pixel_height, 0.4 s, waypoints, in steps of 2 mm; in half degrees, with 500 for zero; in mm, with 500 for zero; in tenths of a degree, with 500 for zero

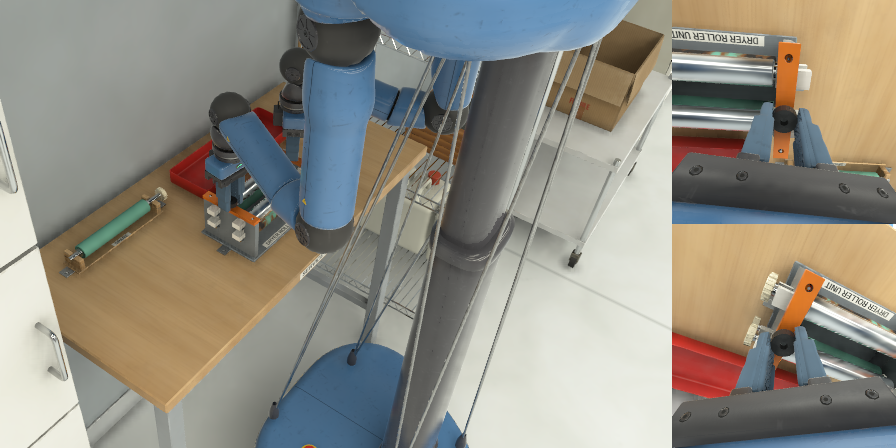R -7 1042 1353, 0 100 0, 3 0 -100, 25. L -128 1042 1170, 0 100 0, -64 0 -77, 26. Base. Camera 1992, 6 68 73, 100 -9 0

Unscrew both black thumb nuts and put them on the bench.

R292150475500390500491 L231199475500389500490 B500500500
